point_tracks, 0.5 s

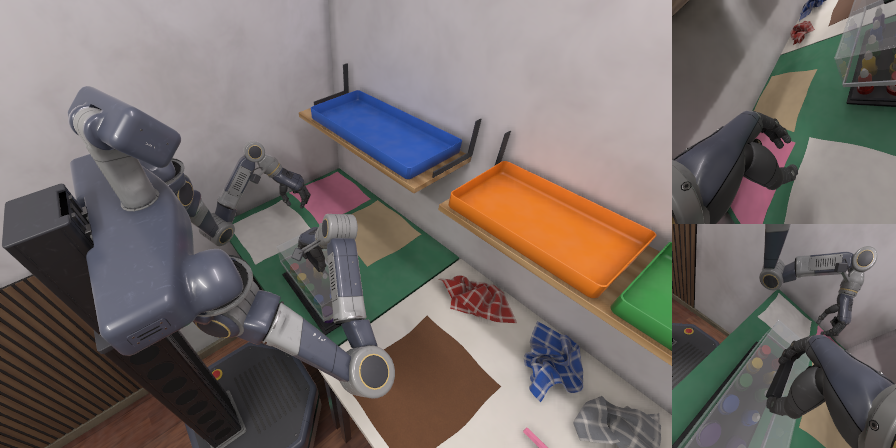R -63 104 972, 6 71 70, -62 -53 58, 58, tips 15 10 125, 23 78 125, 6 89 126, -10 43 56, -22 42 51. L -147 -75 1232, 6 72 69, -99 -5 14, 34, tips 15 -22 124, 24 -71 126, 6 -71 125, -10 -40 66, -22 -39 59. Base. Camera 915, -6 -72 -69
0: (308.4, 230.1, 0.888)
1: (321.1, 267.4, 0.950)
2: (305.3, 251.3, 0.995)
3: (0.015, 0.010, 0.125)
4: (0.023, 0.078, 0.125)
5: (0.006, 0.089, 0.126)
6: (-0.010, 0.043, 0.056)
7: (-0.022, 0.042, 0.051)
10: (289.4, 175.2, 1.149)
11: (287.3, 201.9, 1.236)
12: (301.7, 202.5, 1.228)
13: (0.015, -0.022, 0.124)
14: (0.024, -0.071, 0.126)
15: (0.006, -0.071, 0.125)
16: (-0.010, -0.040, 0.066)
17: (-0.022, -0.039, 0.059)
base: (0.000, 0.000, 0.000)

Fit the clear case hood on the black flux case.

0: (309.3, 236.0, 0.902)
1: (320.2, 270.7, 0.968)
2: (307.7, 257.7, 1.005)
3: (0.016, 0.034, 0.121)
4: (0.021, 0.074, 0.125)
5: (0.007, 0.070, 0.122)
7: (-0.022, 0.042, 0.050)
10: (289.3, 175.2, 1.149)
11: (287.3, 201.9, 1.235)
12: (301.6, 202.5, 1.228)
17: (-0.021, -0.039, 0.059)
